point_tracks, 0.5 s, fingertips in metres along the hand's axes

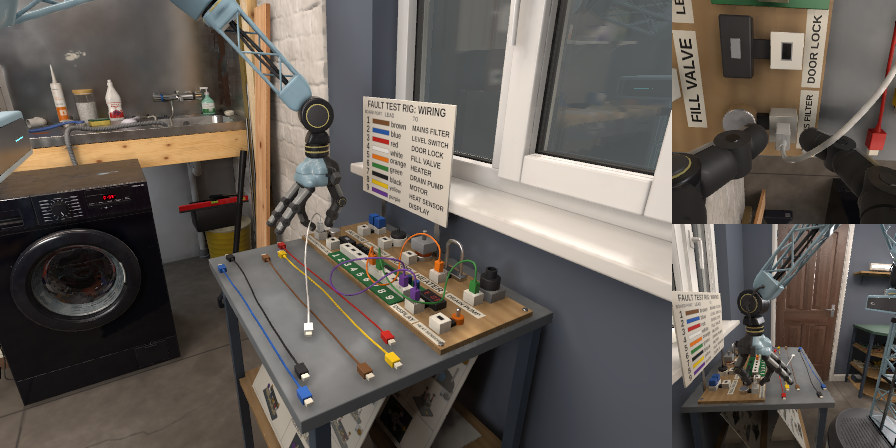R -42 -7 1086, 3 93 36, -88 19 -43, 26, tips 0 -26 175, 30 124 157, 0 23 178, -30 125 157. Base. Camera 447, -2 -93 -36
0: (317.1, 176.4, 1.043)
1: (326.7, 218.8, 1.096)
2: (311.2, 222.0, 1.077)
3 thumb: (0.000, -0.026, 0.175)
4 index: (0.030, 0.124, 0.157)
5 middle: (0.000, 0.023, 0.178)
6 ring: (-0.030, 0.125, 0.157)
base: (0.000, 0.000, 0.000)

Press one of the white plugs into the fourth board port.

0: (317.0, 176.4, 1.044)
1: (325.3, 219.0, 1.095)
2: (312.5, 221.7, 1.079)
3 thumb: (0.000, -0.022, 0.175)
5 middle: (0.000, 0.020, 0.178)
